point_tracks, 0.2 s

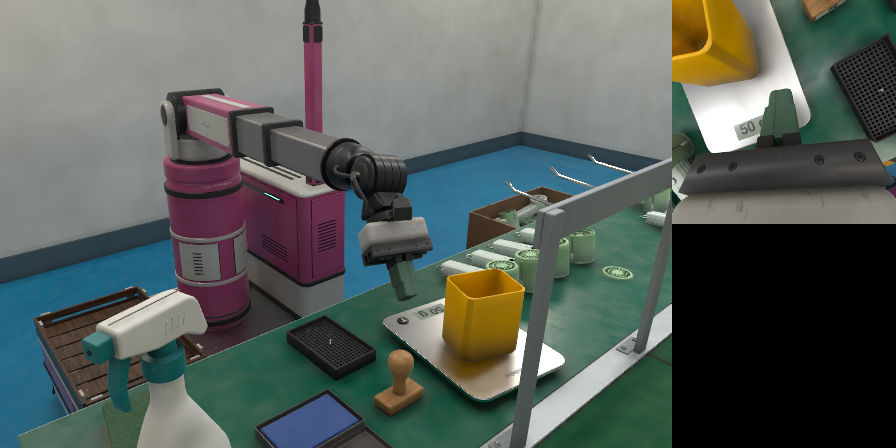R 103 98 822, 20 94 -29, -95 12 -28, 0. Camera 1230, 0 -92 -38
0: (386.8, 213.6, 0.857)
1: (411.5, 288.5, 0.825)
2: (399.0, 290.5, 0.820)

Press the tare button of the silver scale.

0: (386.4, 227.8, 0.867)
1: (411.2, 302.3, 0.835)
2: (398.9, 304.4, 0.829)
